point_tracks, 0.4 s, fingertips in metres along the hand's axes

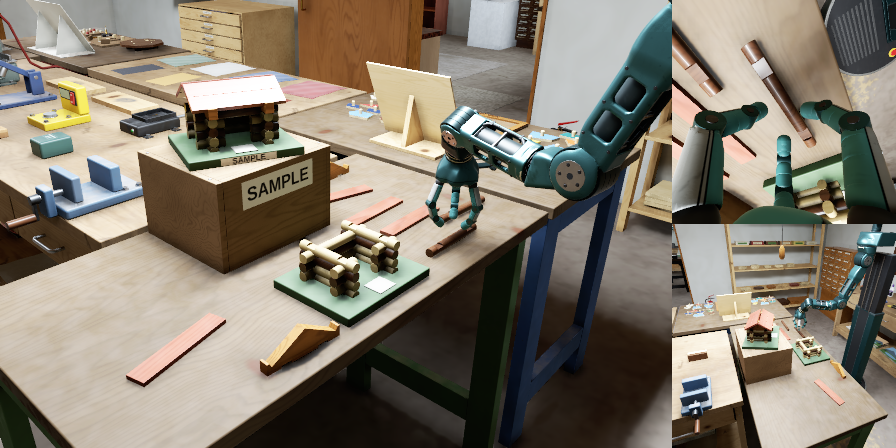R 260 -11 1372, 0 90 43, -22 42 -88, 43, tips 0 -30 153, 26 15 153, -26 15 152. Base. Camera 648, 1 -90 -44
0: (456.8, 167.1, 1.320)
1: (452.7, 212.1, 1.400)
2: (451.2, 223.8, 1.344)
3 thumb: (0.000, -0.030, 0.153)
4 index: (0.026, 0.015, 0.153)
5 middle: (-0.026, 0.015, 0.152)
base: (0.000, 0.000, 0.000)

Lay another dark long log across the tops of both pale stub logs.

0: (456.7, 168.6, 1.321)
1: (452.5, 213.3, 1.401)
2: (451.0, 225.2, 1.346)
5 middle: (-0.025, 0.014, 0.153)
